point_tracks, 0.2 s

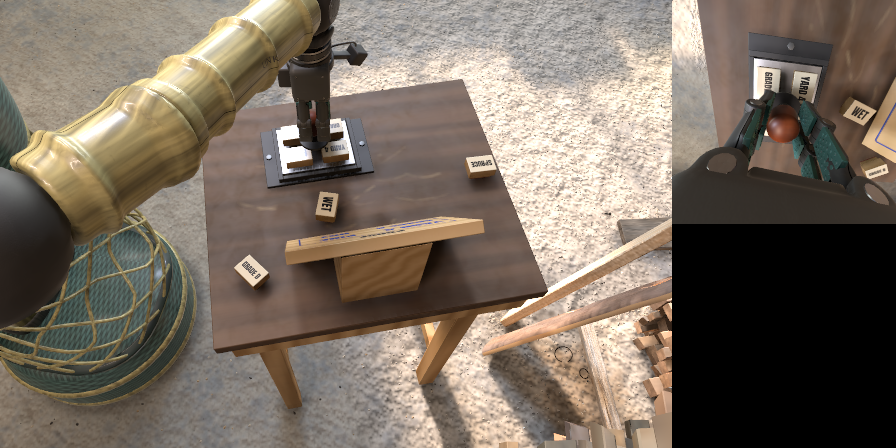R -36 -171 867, 2 51 86, 0 86 -51, 34. Base. Camera 753, -1 -49 -87
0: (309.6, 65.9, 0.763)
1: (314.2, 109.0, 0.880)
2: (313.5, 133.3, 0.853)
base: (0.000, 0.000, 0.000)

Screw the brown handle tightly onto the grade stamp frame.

0: (308.5, 65.4, 0.764)
1: (318.7, 110.9, 0.878)
2: (306.8, 129.0, 0.859)
